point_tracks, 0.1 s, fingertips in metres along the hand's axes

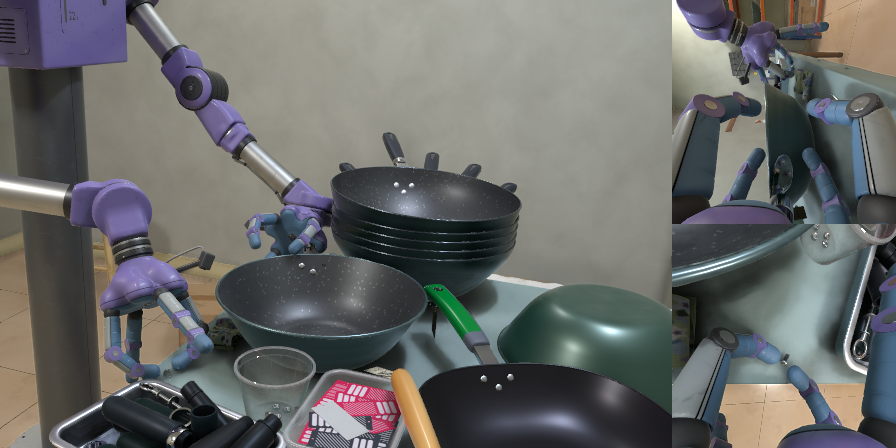R -255 226 993, 32 93 -16, -75 15 -64, 20, tips 0 -20 162, 145 0 159, 0 20 162, -146 0 158. L -114 74 1254, -25 40 -88, -70 56 45, 87, tips 0 54 179, 53 0 178, 0 -53 178, -53 0 178. Camera 521, 5 -96 -29
0: (145.0, 296.6, 1.012)
1: (178.6, 368.1, 1.005)
2: (154.4, 375.9, 0.980)
3 thumb: (0.000, -0.020, 0.162)
4 index: (0.145, 0.000, 0.159)
5 middle: (0.000, 0.020, 0.162)
6 ring: (-0.146, 0.000, 0.158)
10: (294.4, 235.9, 1.360)
11: (257.3, 276.5, 1.279)
12: (294.0, 246.7, 1.230)
13 thumb: (0.000, 0.054, 0.179)
14 index: (0.053, 0.000, 0.178)
15 middle: (0.000, -0.053, 0.178)
16 ring: (-0.053, 0.000, 0.178)

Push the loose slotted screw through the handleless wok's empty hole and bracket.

0: (145.2, 296.9, 1.012)
1: (178.8, 368.4, 1.005)
2: (154.7, 376.2, 0.980)
4 index: (0.146, 0.000, 0.158)
5 middle: (0.000, 0.020, 0.163)
6 ring: (-0.146, 0.000, 0.157)
10: (294.4, 236.0, 1.360)
11: (257.3, 276.6, 1.279)
12: (294.1, 246.7, 1.230)
13 thumb: (0.000, 0.054, 0.178)
